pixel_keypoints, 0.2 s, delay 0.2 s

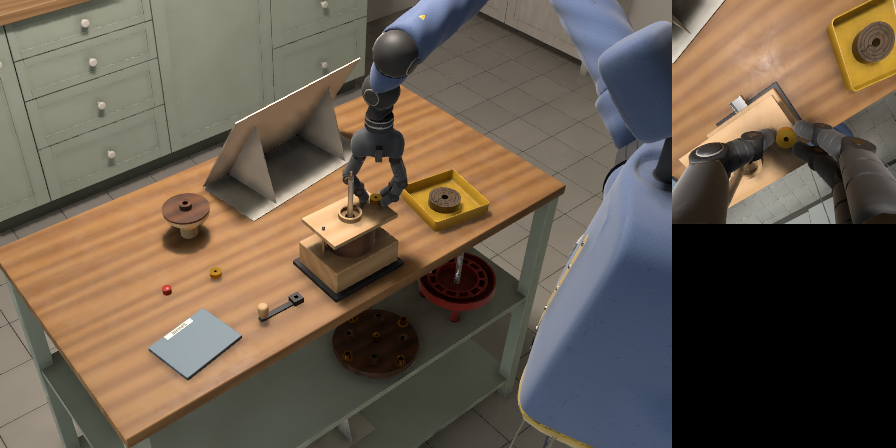R 85 -66 1789, -2 76 65, 100 1 2, 23, tips 0 -24 177, 15 22 178, -15 22 178. Camera 2122, 1 -76 -64

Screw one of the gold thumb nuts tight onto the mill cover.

R540388500533456499541454500t500518493i500487496m500487496
